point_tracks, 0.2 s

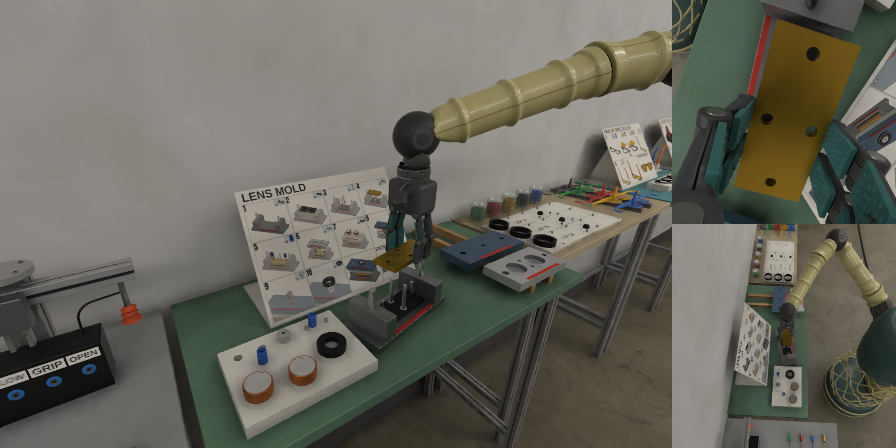R 153 49 701, 2 92 39, -68 -28 68, 56. Camera 475, -2 -92 -38
0: (411.0, 192.1, 0.654)
1: (422.4, 252.2, 0.675)
2: (392.7, 240.6, 0.727)

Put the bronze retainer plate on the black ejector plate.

0: (407.0, 206.7, 0.654)
1: (415.9, 265.6, 0.679)
2: (391.1, 255.1, 0.722)
